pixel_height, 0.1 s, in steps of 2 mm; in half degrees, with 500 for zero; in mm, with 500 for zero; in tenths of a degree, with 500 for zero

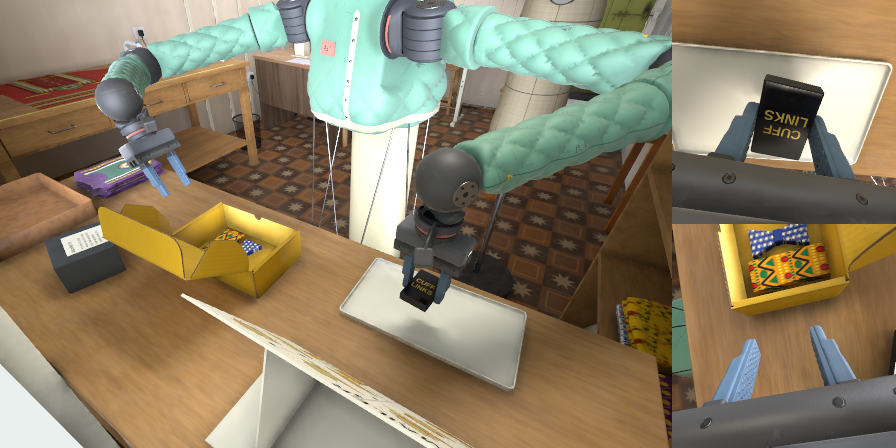R -375 402 705, 41 88 -23, -49 0 -87, 50. L 152 437 417, 0 100 -1, -78 0 62, 49. Base. Camera 1390, 0 59 81, 100 0 0

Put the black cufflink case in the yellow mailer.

R174185494 L386268481500495500497 B500500500
